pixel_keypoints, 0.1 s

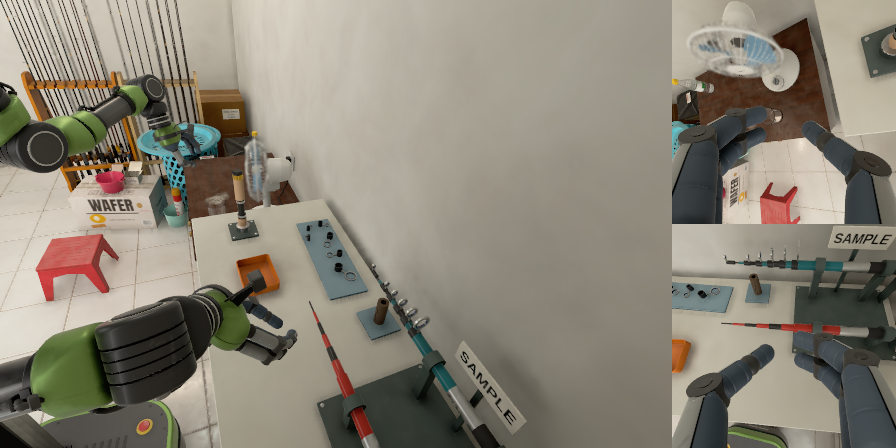R -90 170 529, 56 39 73, 52 52 -68, 18, tips 0 -18 145, 12 17 146, -12 17 146. L -468 -220 1094, 25 38 89, 5 91 -40, 34, tips 0 26 145, 12 -25 147, -12 -25 147. Base. Camera 747, 9 -79 -61

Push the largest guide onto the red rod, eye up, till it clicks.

R385633511440641512451670506t500500500i500500500m500500500 L334366506358410505360390505t500500501i500500500m500500500 B533531462
